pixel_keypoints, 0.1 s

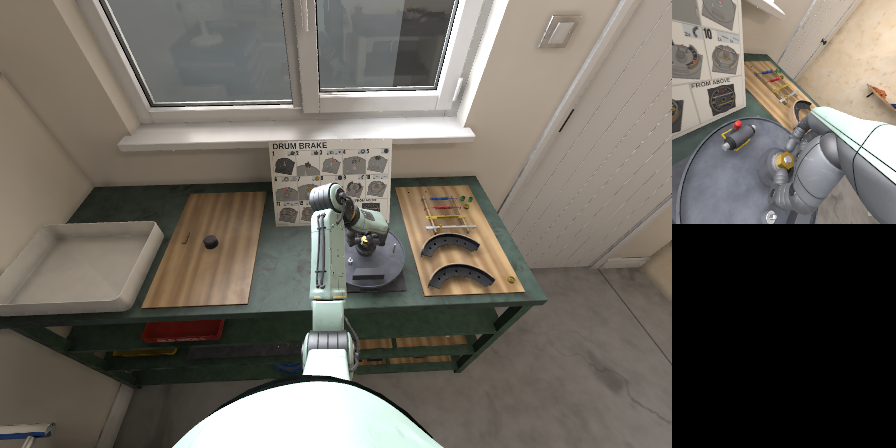R 94 56 896, 0 67 74, 96 -21 19, 17, tips 22 31 129, 23 82 131, 8 53 89, -13 48 79. Base. Head -14 48. Camera 804, 0 -67 -74

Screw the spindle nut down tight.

R532485500527529498533523502t500500500i500501500m500500500r500500500 B500500500
